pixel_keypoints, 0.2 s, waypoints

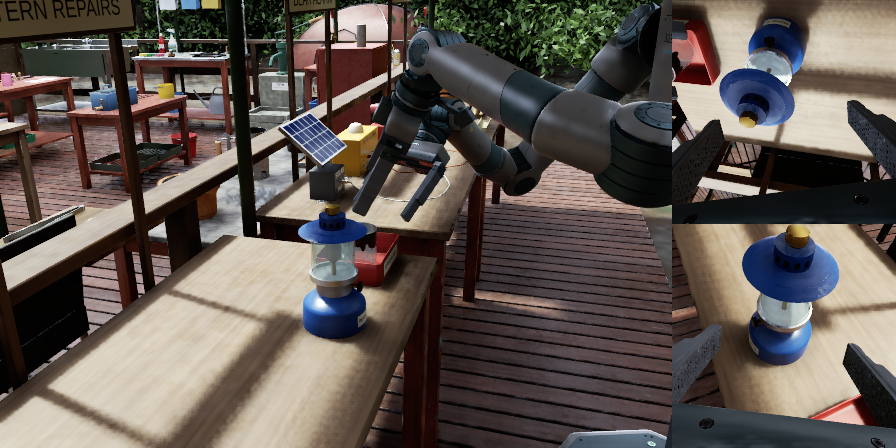R 98 -37 1287, -56 79 -25, -67 -25 70, 126. L 56 -67 1067, -36 71 60, -20 57 -79, 128. Base. Camera 1442, -2 -94 -35

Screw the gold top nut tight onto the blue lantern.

done
